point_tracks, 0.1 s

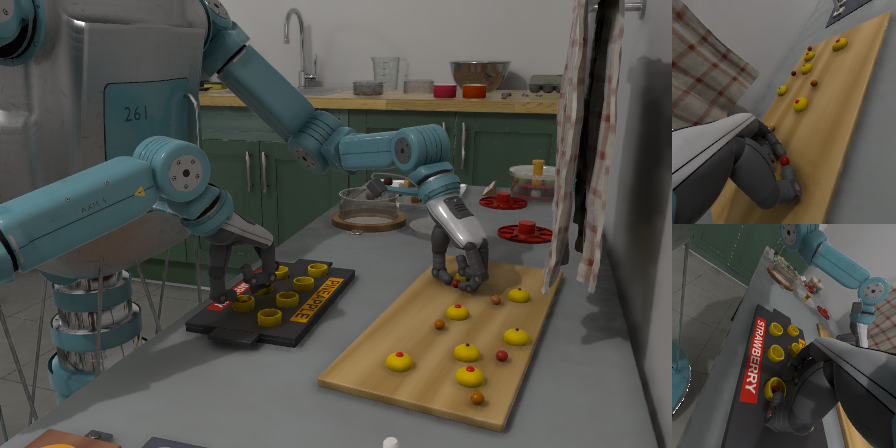R -120 101 823, 1 96 27, 71 -20 68, 13, tips 18 26 107, 18 64 107, 6 44 72. L 178 97 896, 1 96 27, -57 -22 79, 7, tips 17 -29 107, 18 -60 108, 6 -43 74. Base. Camera 346, -1 -96 -27
0: (240.8, 212.0, 0.790)
1: (235.2, 302.0, 0.811)
2: (255.1, 295.1, 0.834)
3: (0.018, 0.026, 0.107)
4: (0.018, 0.064, 0.107)
5: (0.006, 0.044, 0.072)
10: (460.4, 209.6, 0.863)
11: (450.0, 286.4, 0.907)
12: (463.5, 292.0, 0.885)
13: (0.017, -0.029, 0.107)
14: (0.018, -0.060, 0.108)
15: (0.006, -0.043, 0.074)
base: (0.000, 0.000, 0.000)

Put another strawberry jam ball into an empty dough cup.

0: (252.0, 207.4, 0.780)
1: (243.6, 299.3, 0.800)
2: (268.0, 291.1, 0.826)
3: (0.017, 0.022, 0.107)
4: (0.017, 0.071, 0.107)
5: (0.006, 0.044, 0.074)
10: (460.2, 210.5, 0.864)
11: (451.1, 287.7, 0.905)
12: (461.8, 292.2, 0.888)
13: (0.017, -0.033, 0.106)
14: (0.018, -0.055, 0.108)
